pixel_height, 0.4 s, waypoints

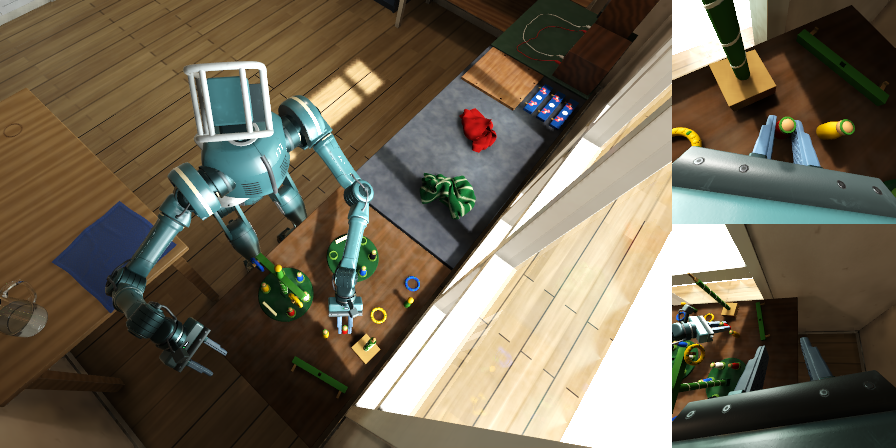R -265 995 88, 57 75 -33, -50 0 -87, 46. L 82 1292 219, 2 77 -64, -100 0 -3, 22. Base. Camera 1322, 4 90 43, 100 -4 0

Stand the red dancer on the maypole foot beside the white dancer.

R214360327500500500500 L344319082500501500478
